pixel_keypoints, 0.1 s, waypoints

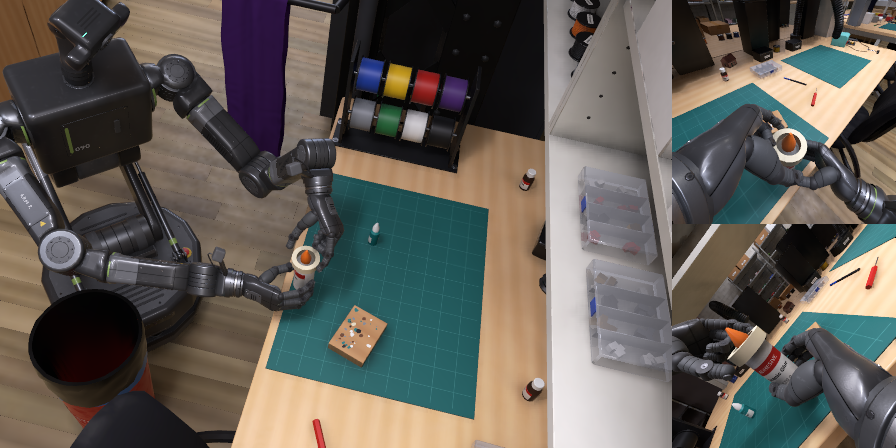R -75 119 1405, 82 -35 45, 55 69 -47, 39, tips 16 19 124, 21 74 125, 4 73 125, -12 73 121, -28 69 109. L -63 69 1348, -48 83 30, -76 -56 32, 49, tips 15 -1 125, 15 -87 125, 6 -44 74, -10 -40 66, -22 -39 60. Camera 2030, 11 -62 -78

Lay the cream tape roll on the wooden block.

R420608501461565498471588502t502535488i499481495m500488497r500495499l500500500 L496479501460534500481558502t500496500i500506500m500500500l500500500
